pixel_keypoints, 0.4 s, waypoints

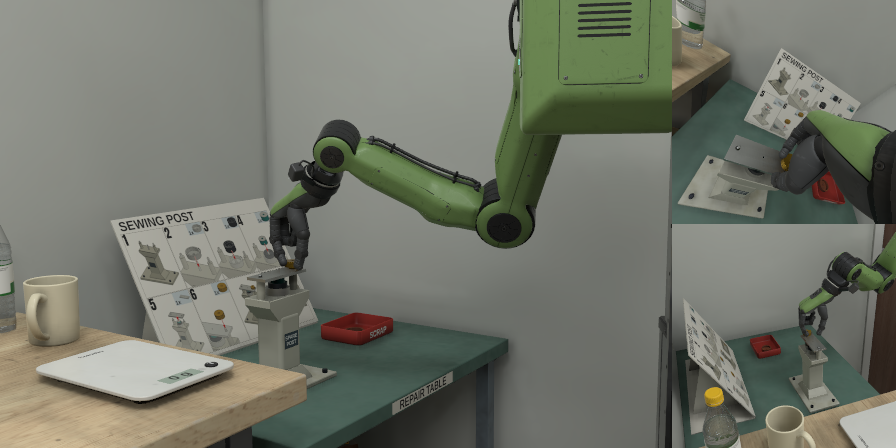R -77 60 1480, 0 99 14, -65 -11 75, 13, tips 15 26 124, 18 64 124, 7 43 74, -10 40 66. Base. Camera 1265, -2 -99 -14

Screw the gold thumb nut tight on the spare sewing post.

R466445513474552511462547515t500500500i497506502m500500500r500500500 B500500498
